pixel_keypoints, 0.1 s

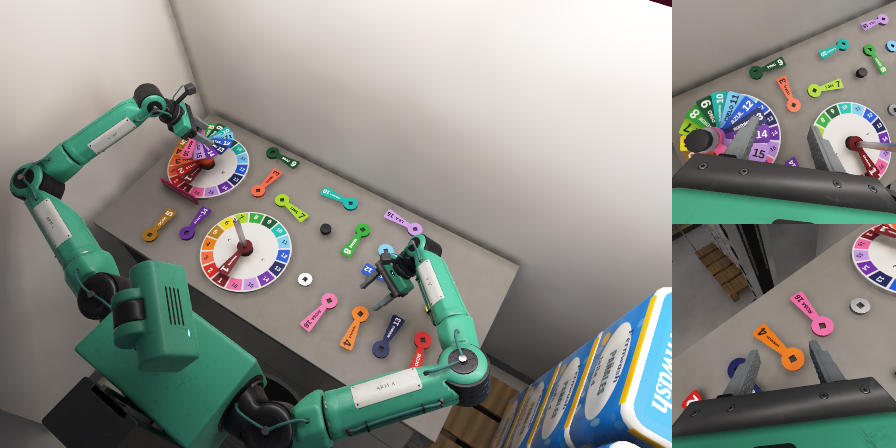R 98 202 1339, -64 64 43, -44 -76 48, 64. L -396 -274 1457, 51 29 81, 34 79 -50, 64. Base. Camera 1371, -1 -54 -84

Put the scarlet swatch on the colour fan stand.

R582586505563643503546608501 L340338500 B500500500
